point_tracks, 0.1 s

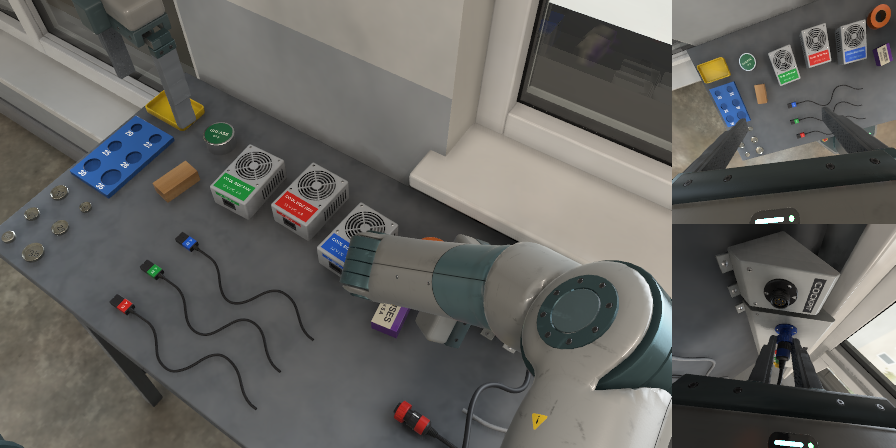R 276 122 842, 90 27 35, 38 -89 -27, 26. L -240 -175 849, 6 58 81, 70 56 -45, 128. Base. Camera 858, -6 -58 -81
0: (471.1, 294.7, 0.800)
1: (538.8, 331.2, 0.848)
2: (555.0, 301.4, 0.836)
10: (122.3, 12.4, 0.751)
11: (185.9, 116.8, 0.816)
12: (121.1, 64.4, 0.882)
base: (0.000, 0.000, 0.000)

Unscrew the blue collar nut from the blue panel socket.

0: (471.6, 294.7, 0.800)
1: (536.7, 335.0, 0.850)
2: (557.4, 297.5, 0.835)
10: (122.3, 12.4, 0.751)
11: (185.8, 116.8, 0.816)
12: (121.0, 64.4, 0.882)
base: (0.000, 0.000, 0.001)
